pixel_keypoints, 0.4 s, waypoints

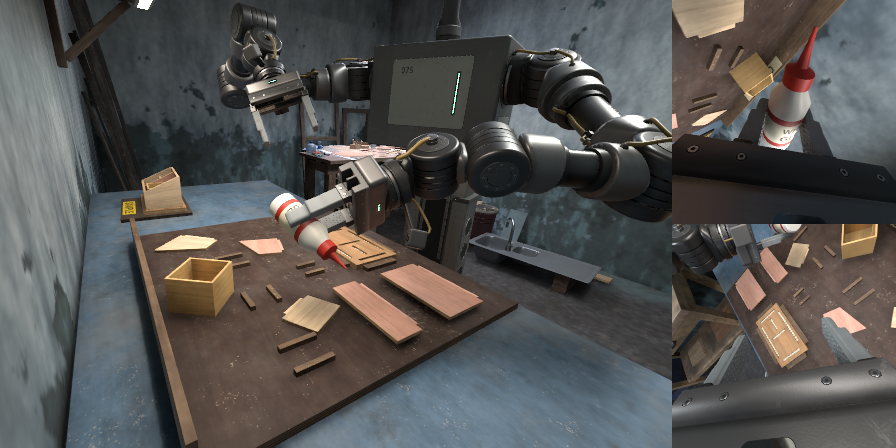R -92 -184 642, 34 90 -27, -94 33 -7, 90. L -49 3 430, -90 41 -14, -9 -49 -87, 38. Base. Camera 292, 5 -94 -33

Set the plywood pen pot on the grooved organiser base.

R434297475474361472420382475 L542448500456477526470524479 B500500500
